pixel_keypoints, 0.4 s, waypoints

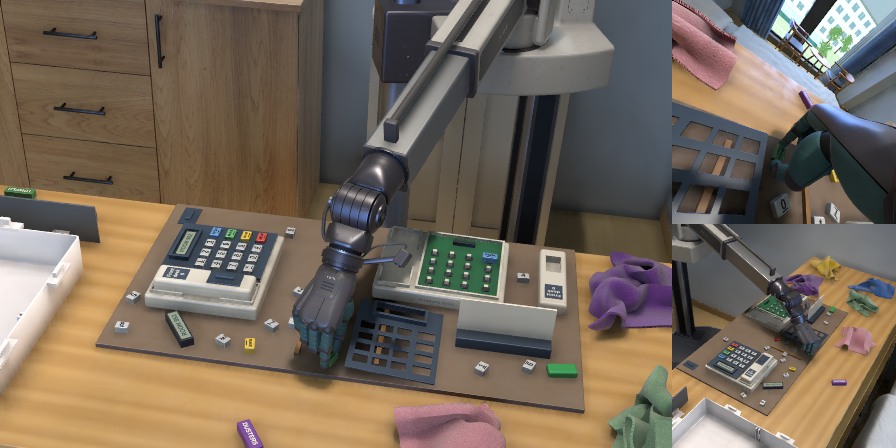R -10 201 1530, -3 84 54, -46 47 -75, 5, tips 15 29 121, 16 66 123, 7 33 81, -8 30 73, -16 31 64. Base. Camera 1025, 3 -84 -54

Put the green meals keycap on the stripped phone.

R501575491501664490495675493t501511497i501489498m500498494r500498494l500499496
